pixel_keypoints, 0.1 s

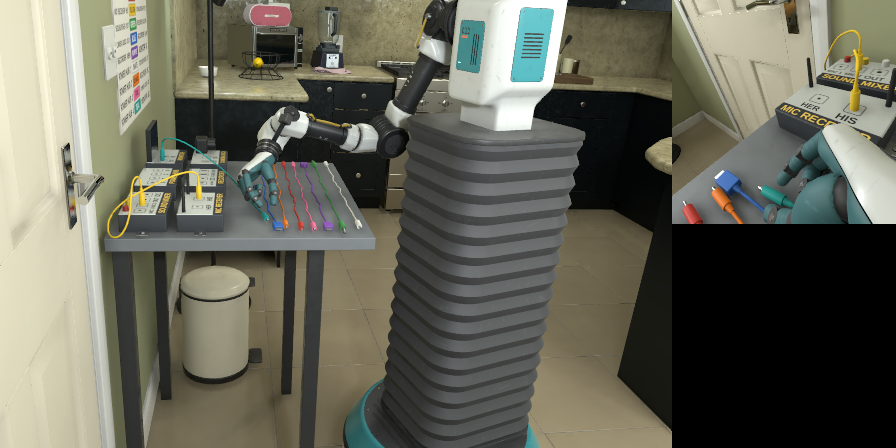R -166 -54 1435, 37 87 -33, -83 15 -54, 10, tips 15 29 125, 15 64 126, 6 43 74, -10 40 66, -21 39 59. Base. Camera 1338, 6 -94 -34

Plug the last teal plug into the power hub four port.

R413401500433463498424466501t500500500i500500500m500500500r500500500l499500500 B500500500
